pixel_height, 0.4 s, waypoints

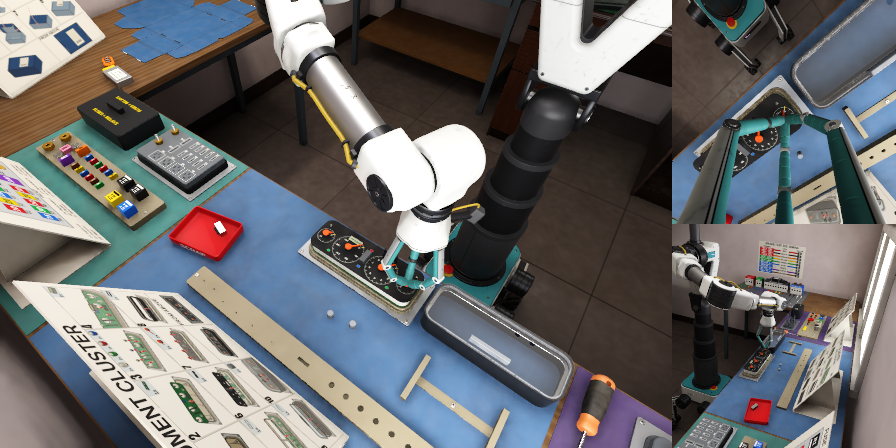R 134 614 353, 0 100 0, -31 0 -95, 0, tips 0 -5 200, 6 3 200, -4 4 200. Base. Camera 684, 0 79 62, 100 0 0

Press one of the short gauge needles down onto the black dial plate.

R407280064500511500500t500508497i489494495m511493496 B500500500
